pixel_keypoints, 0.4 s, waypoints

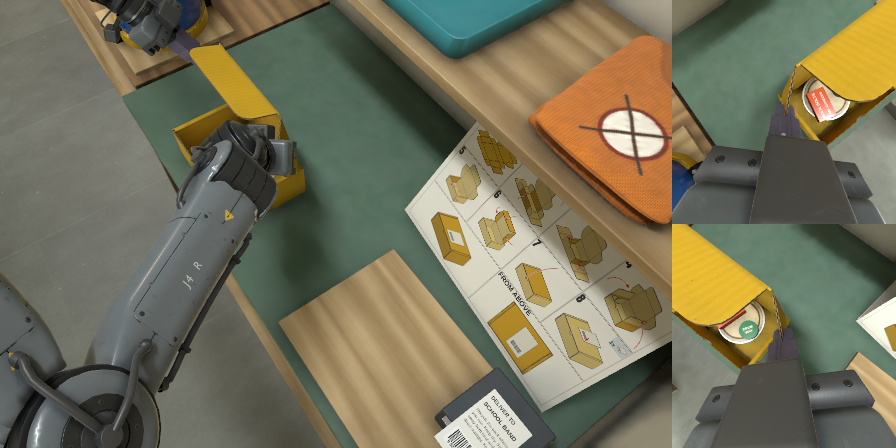R -92 -110 822, 18 -13 98, 98 7 -17, 2. L -253 -310 938, 62 42 66, -21 90 -38, 2. Base. Camera 1638, -1 -50 -87

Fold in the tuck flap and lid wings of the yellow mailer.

R386398520425395509433400507 L300223482361275492361264490 B500500500
